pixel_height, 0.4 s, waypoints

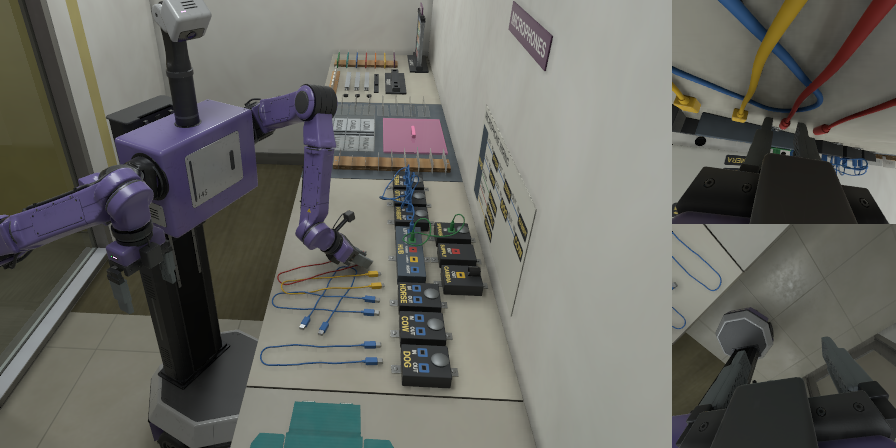R -360 661 793, 0 100 0, -53 0 -85, 94. L 80 930 1254, 68 66 31, -41 0 91, 30. Base. Camera 951, 0 54 84, 100 0 0

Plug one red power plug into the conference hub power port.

R147289291500500500500 L363259020499499500470 B500500500
